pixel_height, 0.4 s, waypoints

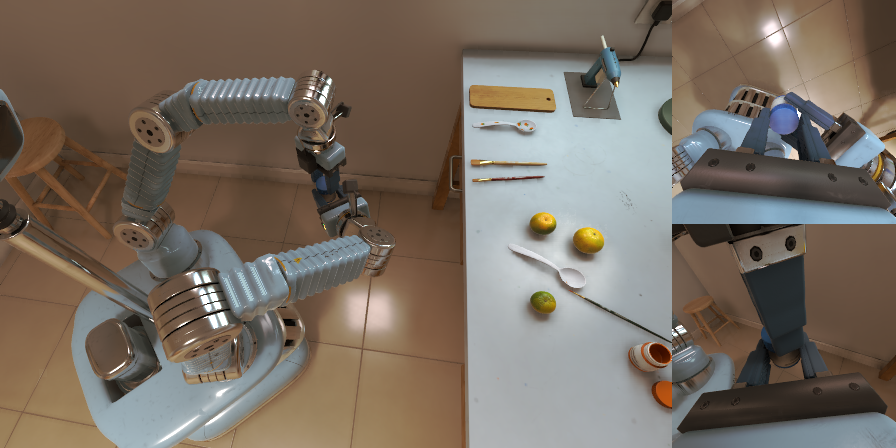R -65 687 485, -41 34 85, 90 0 44, 40. L -65 649 488, 1 100 0, 71 -1 -70, 39. Camera 704, -6 86 50, 100 6 0

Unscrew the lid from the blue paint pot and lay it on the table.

R326191017500500500490 L324180055499398501490
